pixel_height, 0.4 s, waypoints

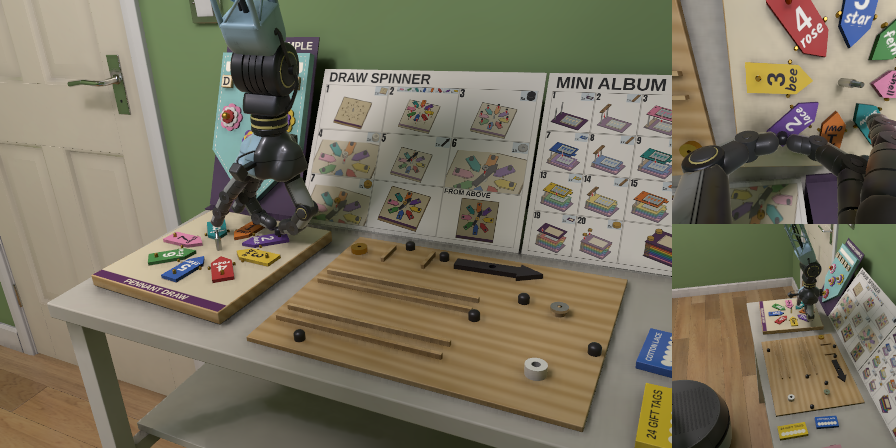R -139 449 1023, -6 100 4, -84 -7 54, 9, tips 0 -19 158, 30 111 167, 0 13 160, -30 114 166. Camera 495, -3 40 92, 100 8 0

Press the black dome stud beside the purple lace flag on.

R264220054500500500510t500496500i500509494m500507500r500506495
